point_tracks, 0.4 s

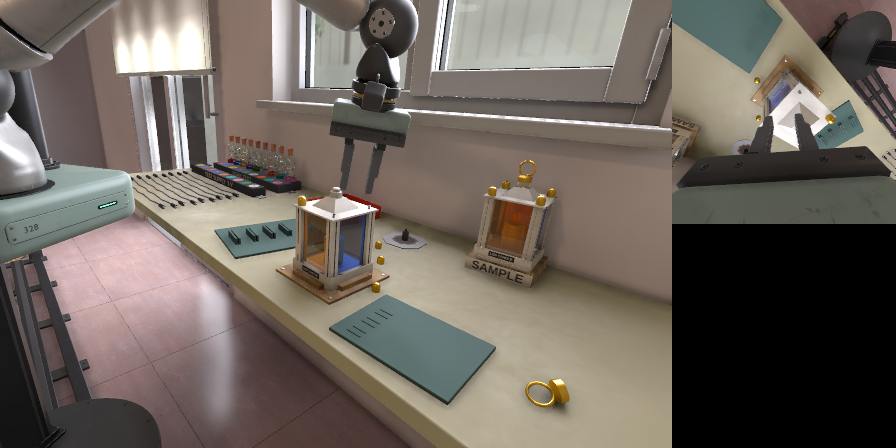R 34 -66 577, -16 88 44, -99 -16 -4, 30. Base. Camera 1052, 5 -94 -33
0: (371.5, 105.3, 0.524)
1: (371.1, 184.6, 0.578)
2: (340.7, 179.5, 0.576)
base: (0.000, 0.000, 0.000)

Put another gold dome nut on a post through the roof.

0: (398.8, 120.6, 0.514)
1: (388.6, 194.6, 0.584)
2: (364.1, 196.3, 0.558)
